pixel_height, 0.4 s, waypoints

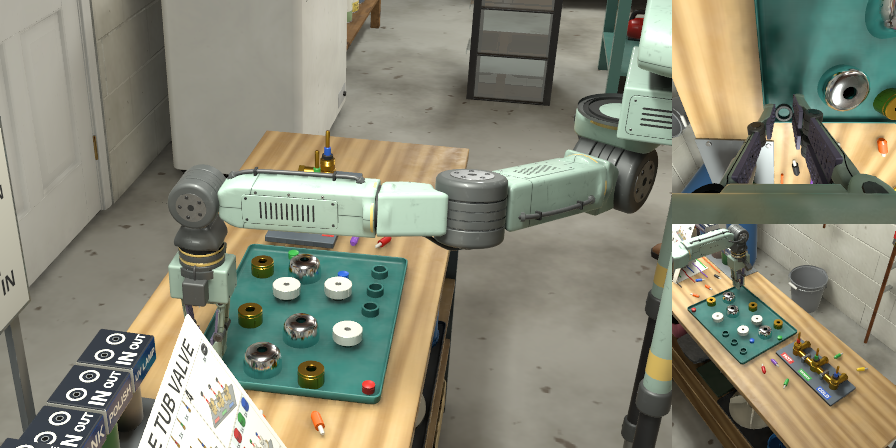R -179 819 1143, -1 100 0, 99 1 -17, 21. Camera 869, 1 47 88, 100 -1 0

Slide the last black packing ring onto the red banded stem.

R220293104500500500494
